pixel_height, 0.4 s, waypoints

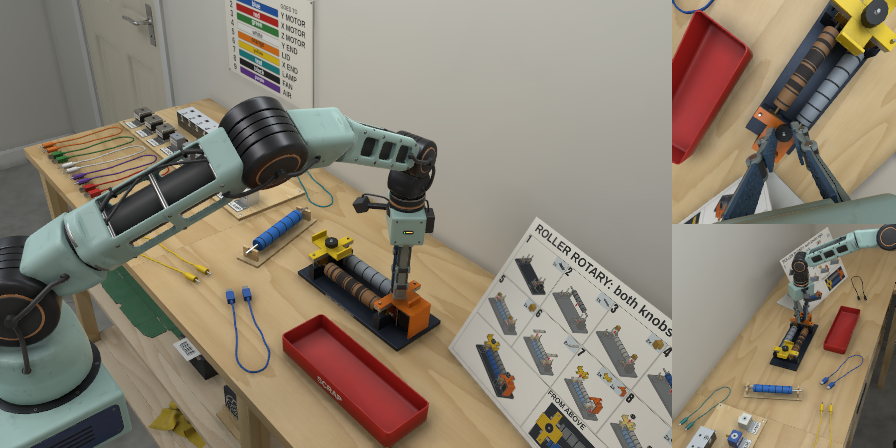R 138 791 973, 0 100 0, -2 0 100, 26. Base. Camera 888, 1 56 83, 100 -2 0

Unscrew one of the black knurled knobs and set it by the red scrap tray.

R398283095500419501511 B500500500
